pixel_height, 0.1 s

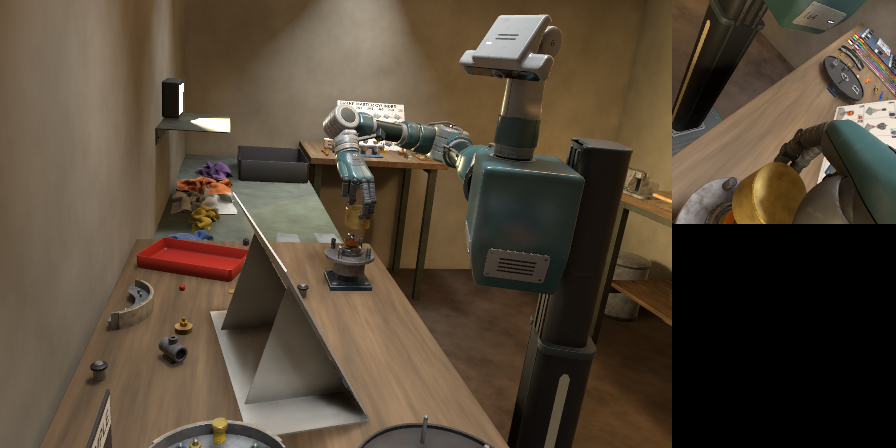R 83 361 1299, 0 100 -1, 41 -1 -91, 52, tips 15 12 124, 25 79 125, 7 79 125, -10 43 56, -22 42 51. Base. Camera 555, 2 29 96, 100 -8 0

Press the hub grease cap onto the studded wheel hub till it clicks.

R353212184501506500485t505543487i497476495m499479493r500500500l500500500 B500500500
